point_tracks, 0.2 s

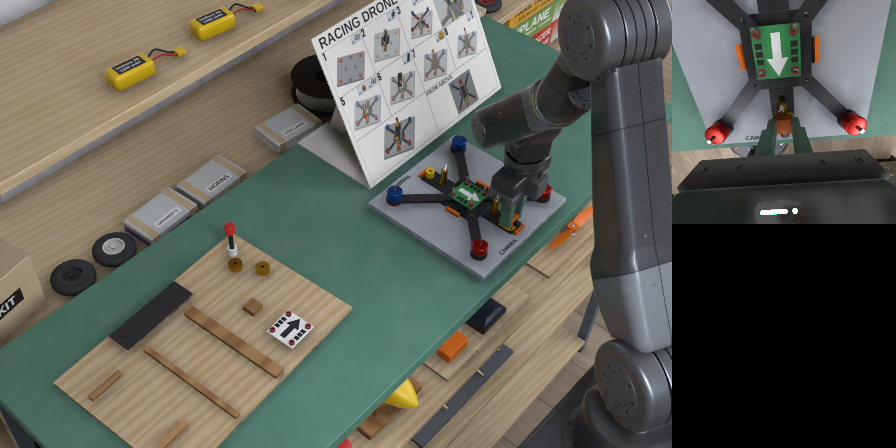R 309 -15 1538, -1 68 73, 68 -53 51, 21. Base. Camera 2004, 1 -69 -73
0: (521.6, 164.2, 1.450)
1: (503.5, 220.3, 1.527)
2: (516.9, 208.2, 1.548)
base: (0.000, 0.000, 0.000)

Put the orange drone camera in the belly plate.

0: (521.6, 164.0, 1.450)
1: (500.9, 222.4, 1.523)
2: (519.2, 205.8, 1.552)
